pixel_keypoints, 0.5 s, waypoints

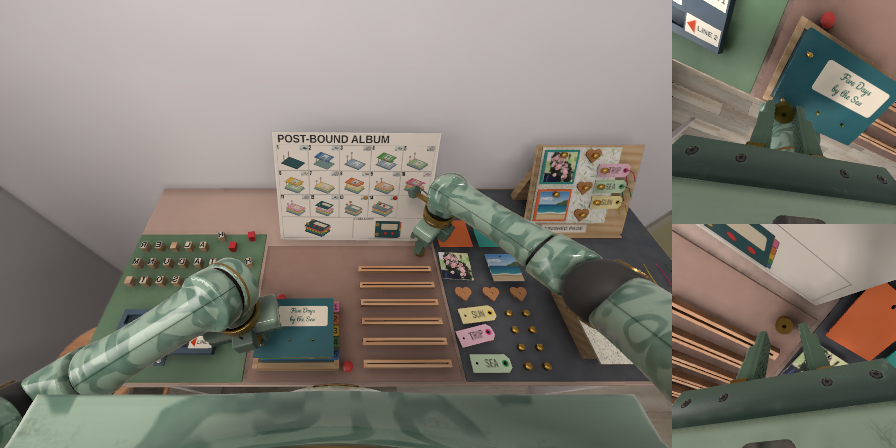R 235 56 745, 0 58 81, 71 -57 41, 37. L -150 212 526, -1 59 81, 97 -20 16, 22. Base. Head 0 54. Camera 1472, 0 -58 -81

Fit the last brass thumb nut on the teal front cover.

R595502540576548536590530534 L407644532428670523417674530 E501500
